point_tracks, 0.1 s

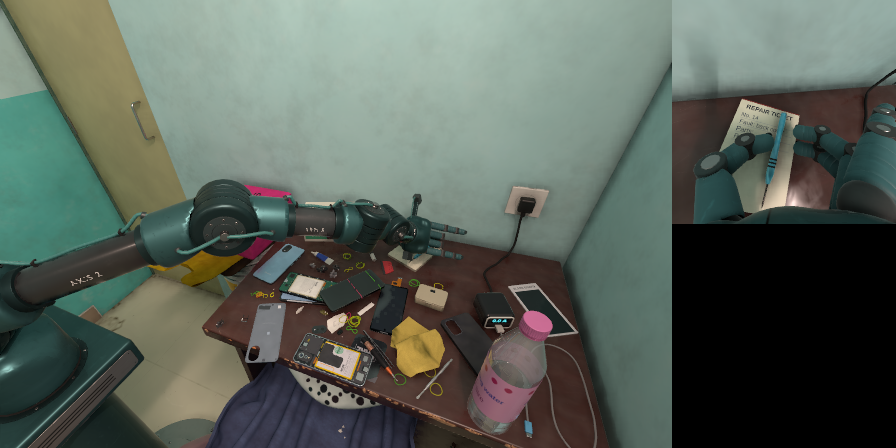R 267 48 889, 59 19 78, 78 9 -61, 20, tips 0 -21 128, 35 100 131, 12 18 131, -12 18 131, -35 100 131. Camera 621, -5 -81 -58
0: (409.4, 232.7, 0.795)
1: (419.1, 238.6, 0.902)
2: (432.4, 240.3, 0.877)
3: (0.000, -0.021, 0.128)
4: (0.035, 0.100, 0.131)
5: (0.012, 0.018, 0.131)
6: (-0.012, 0.018, 0.131)
7: (-0.035, 0.100, 0.131)

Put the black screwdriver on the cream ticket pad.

0: (403.8, 227.7, 0.769)
1: (418.0, 235.8, 0.869)
2: (431.1, 238.5, 0.841)
4: (0.035, 0.103, 0.129)
5: (0.012, 0.017, 0.131)
6: (-0.012, 0.019, 0.131)
7: (-0.035, 0.102, 0.129)
